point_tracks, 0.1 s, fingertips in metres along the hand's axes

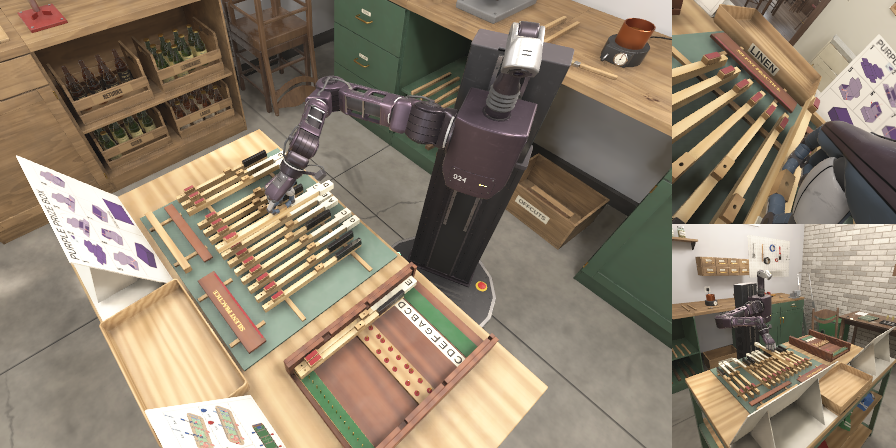R -151 -40 1131, -1 62 79, -77 49 -40, 11, tips 15 22 91, 15 55 92, 5 37 55, -8 35 49, -18 34 45. Base. Camera 967, 0 -62 -78
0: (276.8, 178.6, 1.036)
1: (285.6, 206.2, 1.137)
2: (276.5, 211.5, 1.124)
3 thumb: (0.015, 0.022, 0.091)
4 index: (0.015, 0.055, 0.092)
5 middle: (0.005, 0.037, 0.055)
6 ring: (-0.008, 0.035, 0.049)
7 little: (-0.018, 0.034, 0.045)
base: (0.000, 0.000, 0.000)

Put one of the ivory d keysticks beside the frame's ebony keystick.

0: (288.4, 191.2, 1.008)
1: (294.9, 219.3, 1.106)
2: (288.9, 223.0, 1.098)
3 thumb: (0.015, 0.025, 0.089)
4 index: (0.016, 0.049, 0.089)
6 ring: (-0.008, 0.034, 0.050)
7 little: (-0.018, 0.034, 0.044)
